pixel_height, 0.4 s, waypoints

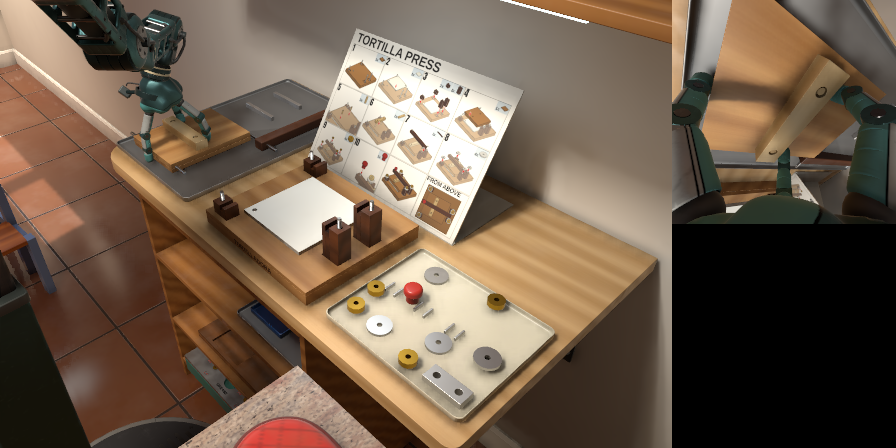R -361 676 1219, 20 96 18, 72 -27 64, 128, tips 0 -90 149, 55 32 152, -55 31 152. Base. Camera 723, -1 61 79, 100 1 0

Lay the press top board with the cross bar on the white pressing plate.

R181134047499499500490t500500500i494496500m507496500 B500500500
